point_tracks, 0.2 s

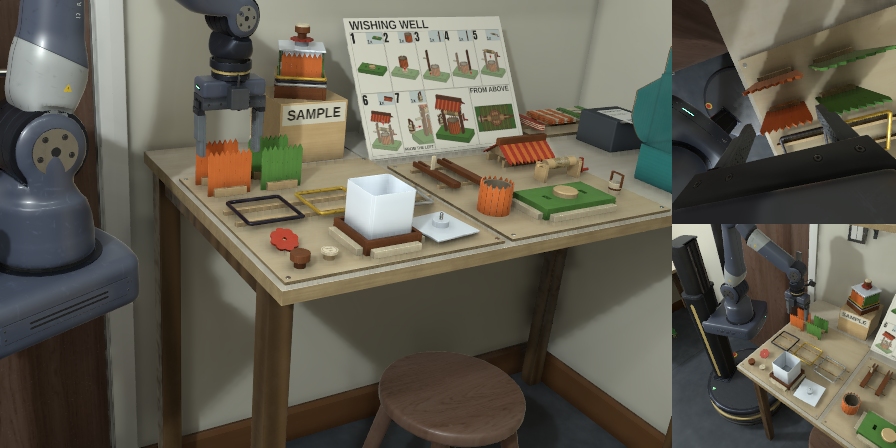R -185 -133 1356, -8 91 41, 87 -13 47, 89. Base. Camera 507, 7 -92 -39
0: (229.5, 76.7, 1.307)
1: (197.4, 148.3, 1.330)
2: (256.6, 142.7, 1.382)
base: (0.000, 0.000, 0.000)

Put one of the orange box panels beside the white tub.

0: (229.2, 85.3, 1.312)
1: (197.2, 156.5, 1.335)
2: (256.2, 150.6, 1.387)
